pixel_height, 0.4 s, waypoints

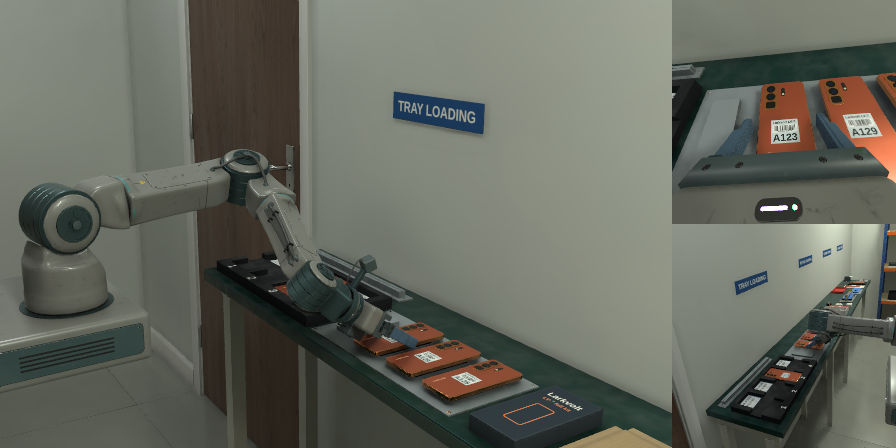R 114 587 1434, 70 57 44, 53 0 -85, 90. Base. Camera 618, 0 25 97, 100 0 0

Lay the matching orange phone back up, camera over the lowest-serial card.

R394332031500500501487 B500500500
